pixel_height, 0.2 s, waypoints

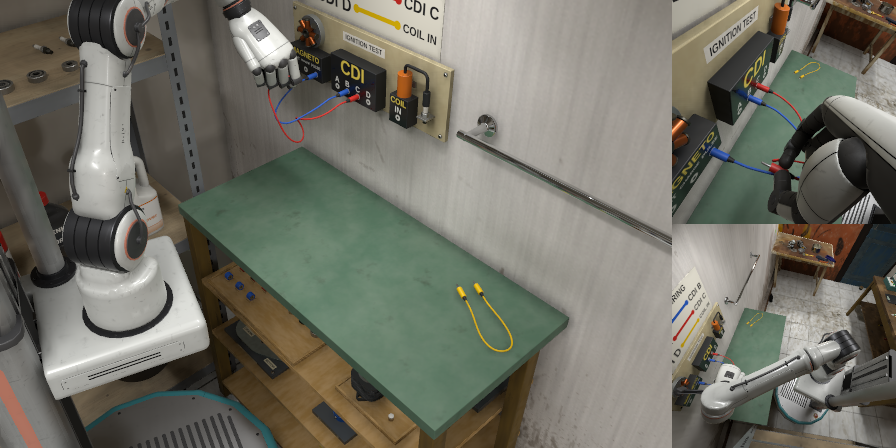R -142 740 1443, 9 94 33, 64 20 -74, 0, tips 25 53 155, 27 78 157, 9 64 89, -14 61 80, -31 59 73. Base. Camera 1049, -1 63 78, 100 2 0

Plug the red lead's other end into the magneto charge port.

R282081297491499494500t504527484i505474482m500500500r499500500l501499501 B500500500
